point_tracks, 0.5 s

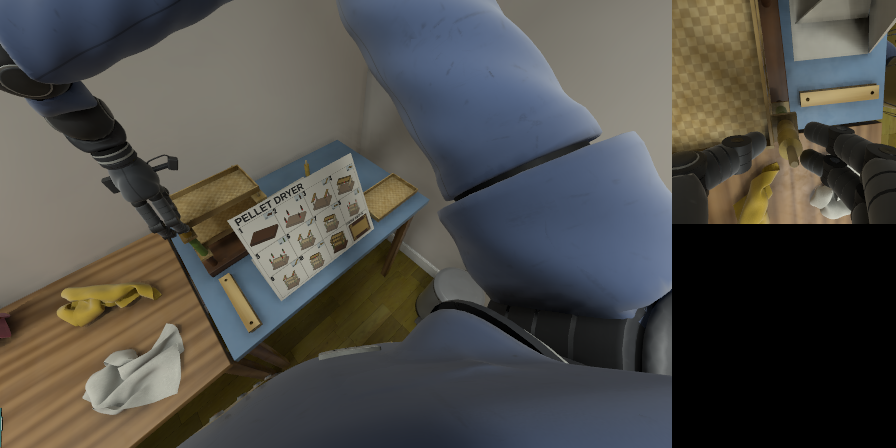R -407 -6 566, 4 65 76, 52 63 -57, 36, tips 0 -30 176, 15 29 178, -15 28 178. Base. Camera 1482, 0 -60 -80
0: (140.7, 183.1, 0.475)
1: (172.7, 213.8, 0.582)
2: (175.2, 227.5, 0.550)
3: (0.000, -0.030, 0.176)
4: (0.015, 0.029, 0.178)
5: (-0.015, 0.028, 0.178)
base: (0.000, 0.000, 0.000)

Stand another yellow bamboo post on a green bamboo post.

0: (127.0, 160.2, 0.438)
1: (163.7, 197.3, 0.546)
2: (165.9, 211.2, 0.513)
3: (0.000, -0.031, 0.176)
